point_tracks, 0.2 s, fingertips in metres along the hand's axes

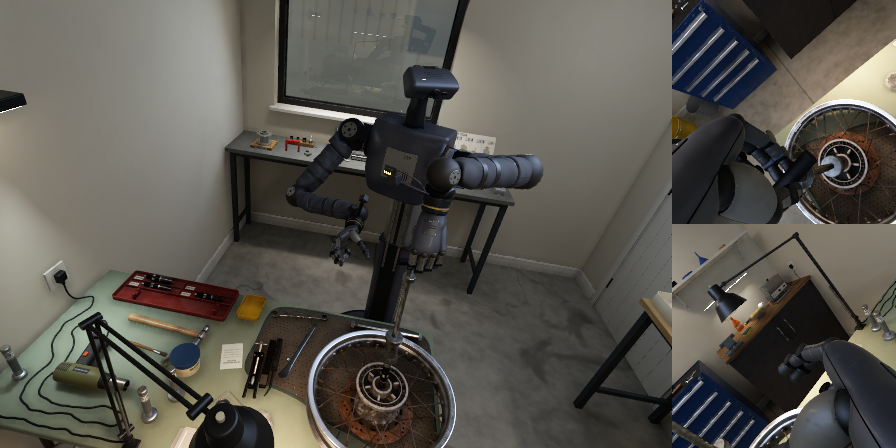R 56 107 1166, 35 73 -59, -91 13 -38, 75, tips 15 2 124, 24 92 126, 6 92 125, -10 41 65, -22 39 59. L 188 87 903, -3 61 79, 22 -77 60, 10, tips 18 -38 123, 20 -64 125, 5 -61 125, -12 -57 121, -28 -60 109. Base. Camera 1157, 11 -83 -54
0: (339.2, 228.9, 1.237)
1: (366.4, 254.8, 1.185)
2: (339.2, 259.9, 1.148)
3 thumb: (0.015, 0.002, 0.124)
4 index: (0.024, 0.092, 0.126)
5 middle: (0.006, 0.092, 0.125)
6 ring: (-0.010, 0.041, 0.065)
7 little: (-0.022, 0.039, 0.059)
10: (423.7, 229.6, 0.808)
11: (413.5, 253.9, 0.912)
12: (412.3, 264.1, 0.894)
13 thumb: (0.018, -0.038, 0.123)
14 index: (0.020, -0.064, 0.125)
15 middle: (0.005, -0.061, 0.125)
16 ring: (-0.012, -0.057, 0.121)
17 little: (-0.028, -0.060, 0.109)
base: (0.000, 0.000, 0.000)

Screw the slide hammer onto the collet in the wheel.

0: (339.0, 228.9, 1.237)
1: (366.1, 254.8, 1.185)
2: (339.0, 259.8, 1.148)
7 little: (-0.021, 0.039, 0.059)
10: (415.2, 226.4, 0.814)
11: (413.9, 255.3, 0.909)
12: (410.0, 261.1, 0.899)
13 thumb: (0.020, -0.079, 0.097)
14 index: (0.020, -0.036, 0.112)
15 middle: (0.004, -0.048, 0.118)
16 ring: (-0.012, -0.053, 0.119)
